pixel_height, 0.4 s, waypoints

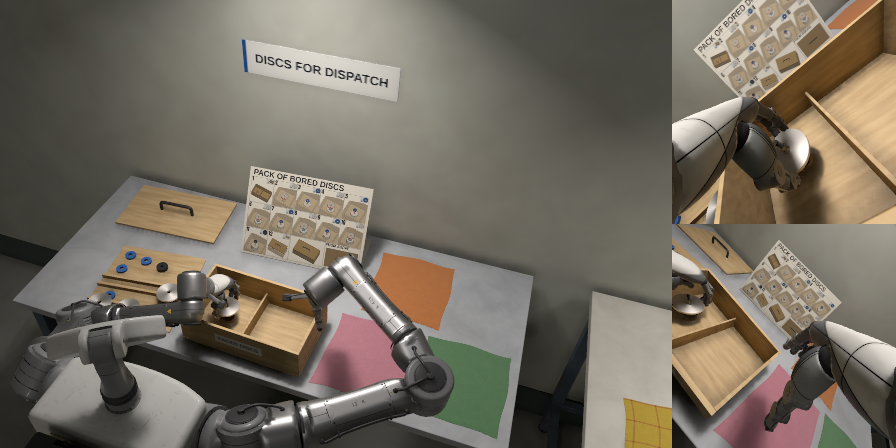R -22 1307 1075, 0 100 0, 3 0 100, 104, tips 9 -10 133, 25 112 135, 6 113 135, -11 113 131. L -302 1466 1210, 1 100 3, -40 3 -92, 67, tips 12 -9 134, 26 -92 135, 7 -92 135, -11 -47 60. Base. Camera 1539, 1 68 73, 100 -2 0

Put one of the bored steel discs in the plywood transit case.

R317307232500500500500 L225307064500500500485t501484499i499508500m500508499r500500500 B500500500
